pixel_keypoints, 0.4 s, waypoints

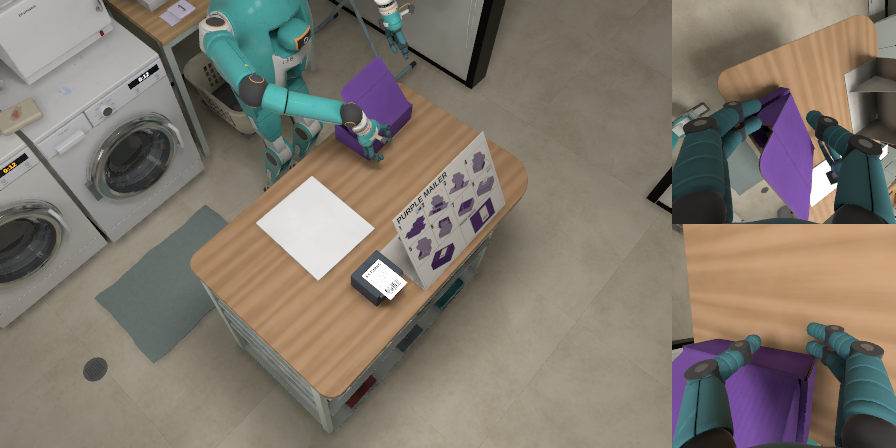R 160 -260 1978, 49 31 82, -52 86 -2, 50, tips 0 -35 145, 12 33 147, -12 33 147. L 218 -578 1954, 34 67 66, 31 58 -75, 50, tips 0 34 146, 12 -33 146, -12 -33 147. Base. Camera 2575, -4 -48 -87

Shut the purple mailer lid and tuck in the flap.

R546350524562356526555378527t500500500i500500500m500501499 L553225463563281475547265470t500500500i500500500m500500500 B500500500
